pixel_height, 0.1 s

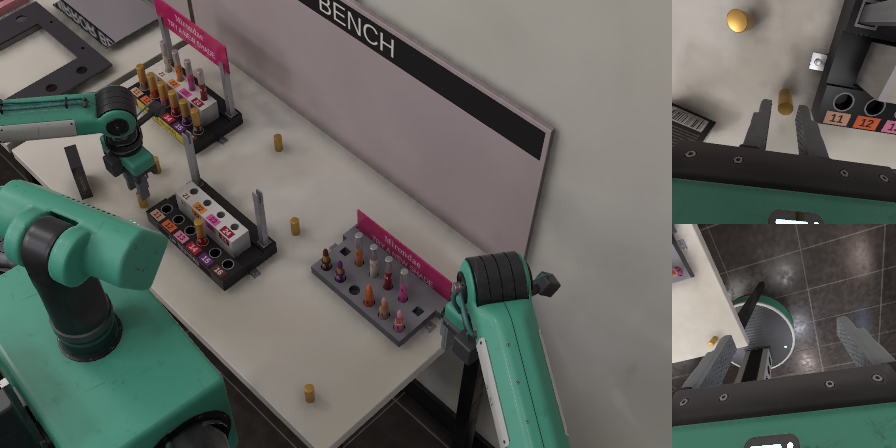R 167 1152 654, 0 100 0, 63 0 -78, 110. L -422 1382 1194, 0 100 0, 69 0 -73, 27. Camera 1434, -2 78 62, 100 3 0

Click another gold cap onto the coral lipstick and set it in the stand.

R478368282500500500500 L139194033500500500500
